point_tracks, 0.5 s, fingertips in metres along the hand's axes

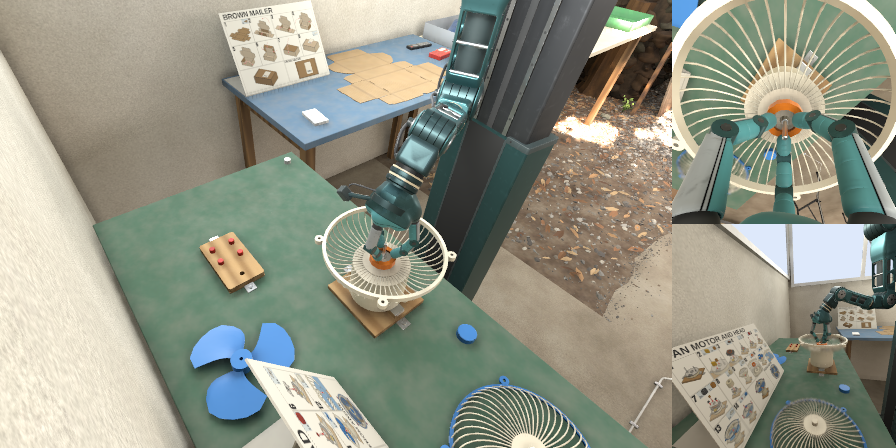R 97 50 737, -5 72 69, 70 -46 54, 23, tips 0 -19 152, 17 10 152, -17 10 152. Base. Camera 1479, 5 -72 -69
0: (393.6, 202.3, 0.654)
1: (376.8, 253.8, 0.725)
2: (390.4, 243.0, 0.748)
3 thumb: (0.000, -0.019, 0.152)
4 index: (0.017, 0.010, 0.152)
5 middle: (-0.017, 0.010, 0.152)
base: (0.000, 0.000, 0.000)

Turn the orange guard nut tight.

0: (392.8, 206.4, 0.662)
1: (374.7, 256.5, 0.734)
2: (392.1, 246.1, 0.756)
3 thumb: (0.000, -0.022, 0.153)
4 index: (0.020, 0.011, 0.152)
5 middle: (-0.019, 0.011, 0.153)
